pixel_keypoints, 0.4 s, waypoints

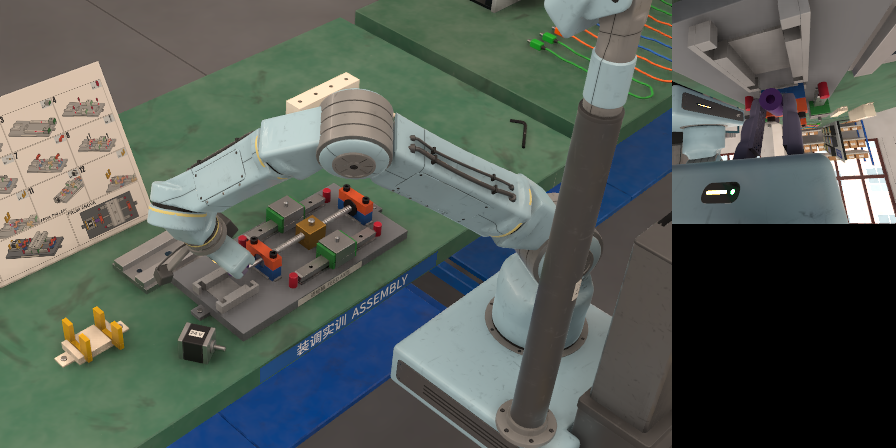R -173 61 1732, 32 46 83, -70 -48 53, 20. Base. Camera 1217, 4 -77 -63

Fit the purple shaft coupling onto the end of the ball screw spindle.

R364518508399571511391562504 B500500500
